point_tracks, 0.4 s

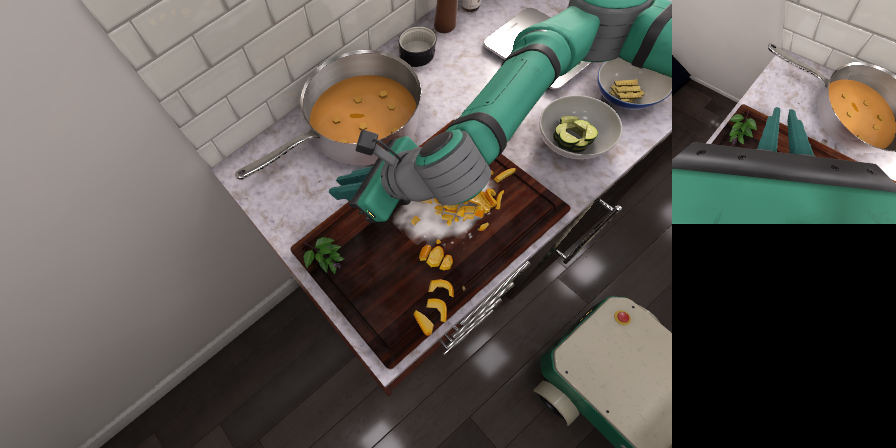R 9 -66 756, -49 1 87, 51 -80 30, 15. Camera 784, -15 -43 -89
0: (378.8, 179.9, 0.651)
1: (335.0, 194.3, 0.750)
2: (345.0, 179.1, 0.761)

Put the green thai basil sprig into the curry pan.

0: (377.3, 192.1, 0.650)
1: (327.9, 213.0, 0.743)
2: (349.8, 180.6, 0.766)
